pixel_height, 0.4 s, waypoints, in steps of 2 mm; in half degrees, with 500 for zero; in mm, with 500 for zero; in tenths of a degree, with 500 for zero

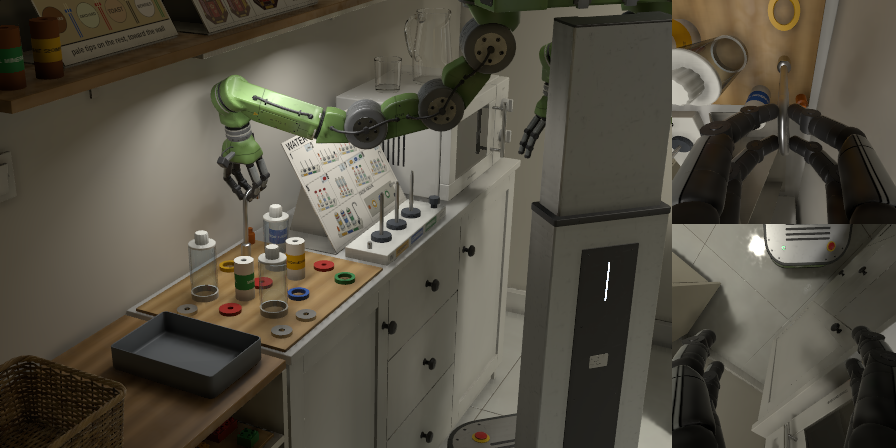R 569 777 2437, 0 100 0, -96 0 -27, 126, tips 18 -74 147, 18 74 147, -18 74 147, -18 -74 147. L -212 780 2128, 10 98 18, -88 0 48, 6, tips 19 10 146, 18 -12 146, -18 -11 147, -18 12 146. Base. Camera 1749, 0 38 93, 100 1 0

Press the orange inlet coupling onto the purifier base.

R549148486500500500500 L247191484500491500494t500491496i500514494m500514494r500487494 B500500499
